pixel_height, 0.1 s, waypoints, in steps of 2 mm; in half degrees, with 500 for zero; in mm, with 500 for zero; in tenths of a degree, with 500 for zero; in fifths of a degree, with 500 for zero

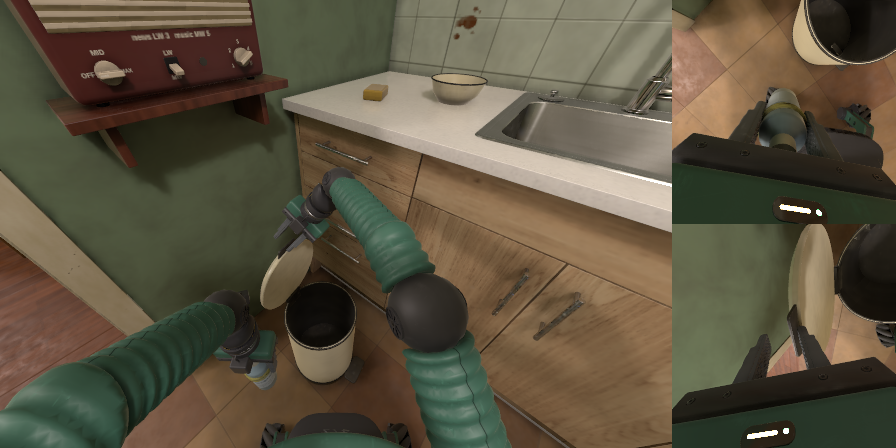R -144 490 486, -58 80 14, 69 58 -44, 40. L -178 625 210, 1 100 4, 100 0 -4, 52. Base. Head 0 41. Camera 1119, 0 66 75, 100 0 0

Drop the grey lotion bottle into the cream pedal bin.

R284240314501500500499 L283341248518516497497 E505500
